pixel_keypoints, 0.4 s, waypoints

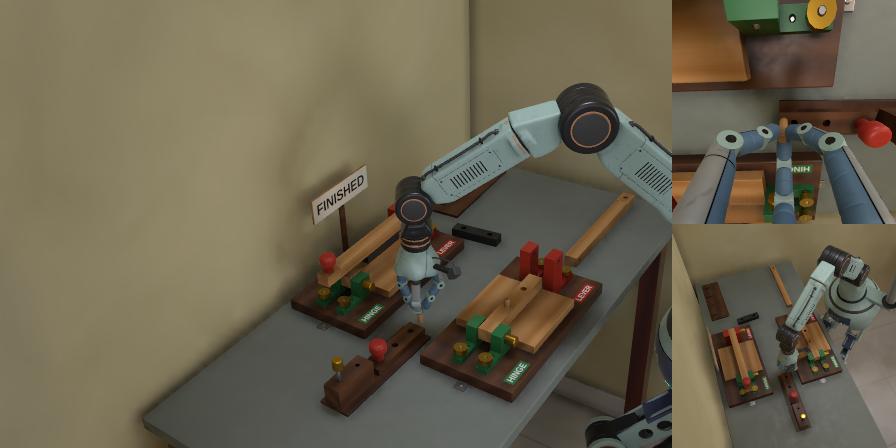R 173 168 1731, 10 85 52, -94 25 -24, 7, tips 0 -13 146, 9 5 146, -9 5 146. Base. Camera 1150, -9 -85 -52

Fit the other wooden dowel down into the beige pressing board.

R651500494655572494647576495t500510495i487493492m513493492
